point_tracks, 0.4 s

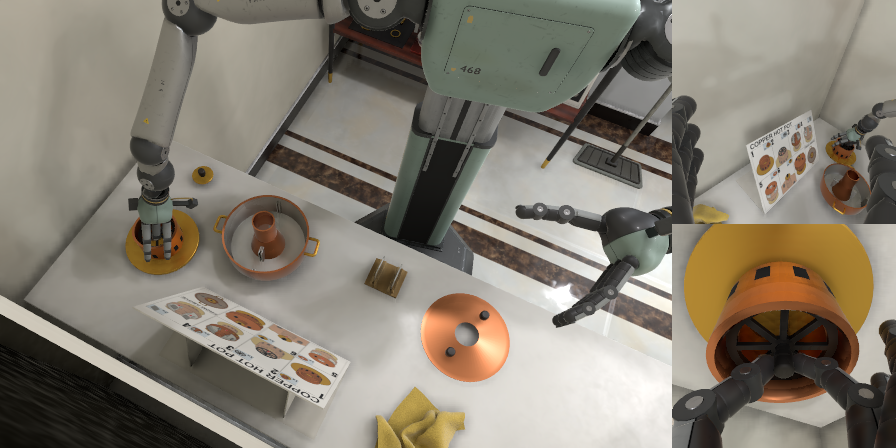R -459 11 1240, -31 52 80, 27 85 -45, 10, tips 0 -15 144, 23 79 145, 0 13 146, -23 79 145. L 282 51 652, -96 27 3, -25 -92 31, 126, tips 0 76 145, 23 -74 147, 0 -74 147, -23 -74 147. Base. Camera 1210, 3 -45 -89
0: (154.1, 201.1, 1.145)
1: (152.7, 222.3, 1.247)
2: (154.0, 232.4, 1.234)
3: (0.000, -0.015, 0.144)
4: (0.023, 0.079, 0.145)
5: (0.000, 0.013, 0.146)
6: (-0.023, 0.079, 0.145)
10: (636.2, 237.5, 0.649)
11: (527.4, 211.6, 0.675)
12: (569.5, 315.4, 0.629)
13: (0.000, 0.076, 0.145)
14: (0.023, -0.074, 0.147)
15: (0.000, -0.074, 0.147)
16: (-0.023, -0.074, 0.147)
base: (0.000, 0.000, 0.000)

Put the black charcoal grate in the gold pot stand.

0: (154.5, 197.2, 1.131)
1: (152.9, 218.5, 1.235)
2: (154.3, 229.6, 1.220)
3: (0.000, -0.016, 0.143)
5: (0.000, 0.014, 0.146)
10: (636.1, 237.3, 0.649)
11: (527.2, 211.4, 0.675)
12: (569.3, 315.2, 0.629)
